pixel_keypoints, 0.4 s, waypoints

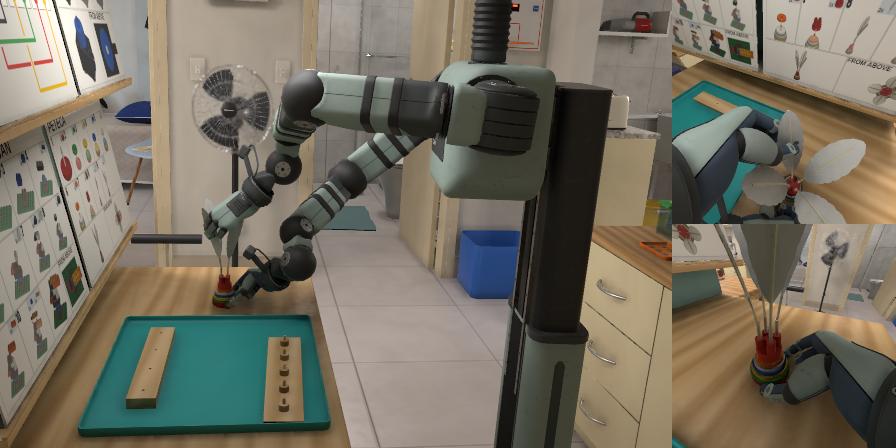R -223 159 1464, -74 67 10, -12 -27 95, 27, tips 13 12 104, 13 66 105, 5 37 53, -8 36 47. L -249 12 1392, -48 51 71, 57 -44 70, 0, tips 14 -35 104, 21 -43 105, 4 -44 105, -8 -36 47. Base. Camera 1364, 4 -96 -27

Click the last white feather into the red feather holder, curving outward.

R435557500394617505395608495t498510498i501488498m500500500r500500500 L399469503380513503374520503t500484493i497508497m500508496r500501501 B500500500
